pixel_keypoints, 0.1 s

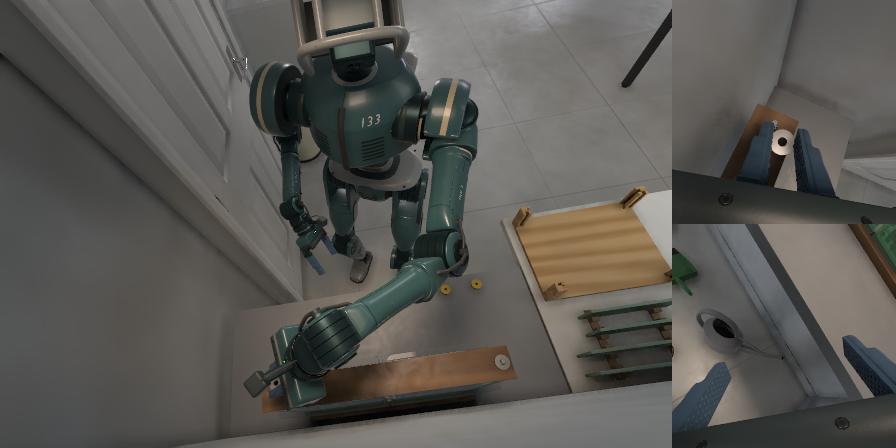R -30 121 1128, 53 81 25, -31 45 -83, 110. L -106 272 587, -48 58 65, -32 -81 49, 21. Base. Camera 1076, -16 -47 -87

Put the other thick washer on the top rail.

R470509500 L468710497436730492441756502
